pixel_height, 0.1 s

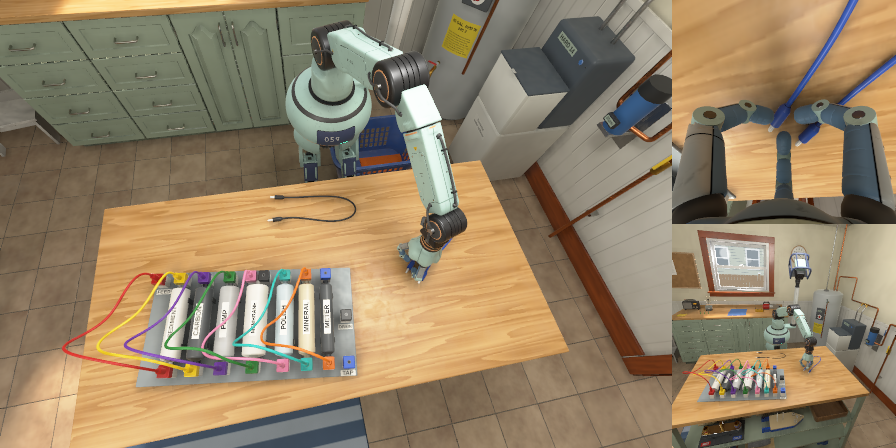R 279 921 317, -5 100 -7, 81 0 -59, 27, tips 0 -21 133, 19 10 133, -19 11 133. Base. Camera 937, 4 90 44, 100 -4 0

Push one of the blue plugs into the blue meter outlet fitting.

R412264012500500500499t500500500i500500500m500500500
